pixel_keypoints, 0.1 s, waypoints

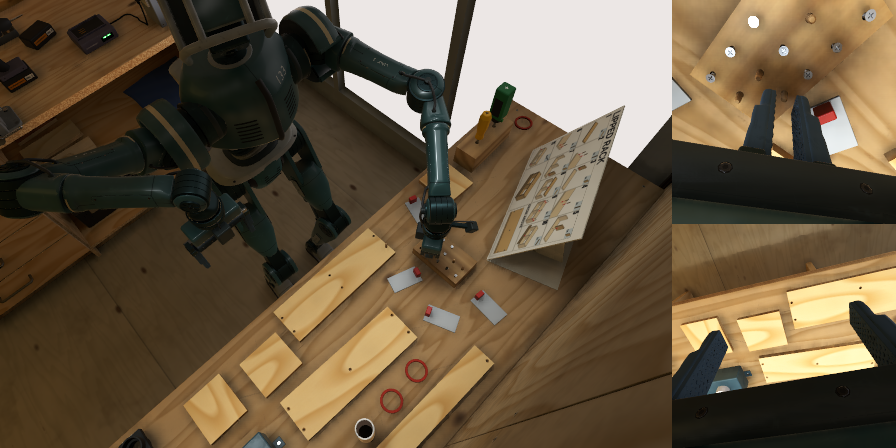R -232 43 947, 8 48 87, 73 -63 28, 110. L 253 70 1184, 8 48 87, -28 85 -45, 16. Base. Camera 1147, -8 -48 -87

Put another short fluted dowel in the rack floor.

L597511513590550512593533512 B500500500
